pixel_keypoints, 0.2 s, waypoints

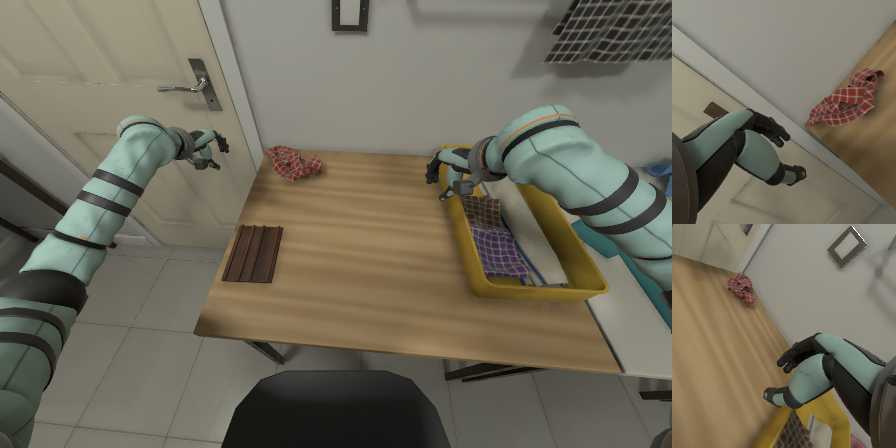R 203 -73 488, -1 54 84, -25 -82 52, 33, tips 12 17 104, 18 62 105, 3 62 105. L -303 -175 641, 6 35 93, -20 92 -33, 40, tips 12 -13 105, 18 -66 105, 3 -66 105. Base. Head 0 46. Camera 551, 0 -59 -81

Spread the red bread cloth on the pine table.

R627369500606461496593428503t500500500i500500500m500500500 L357350500380414500388386500t500500500i500499500m500500500 B500500559
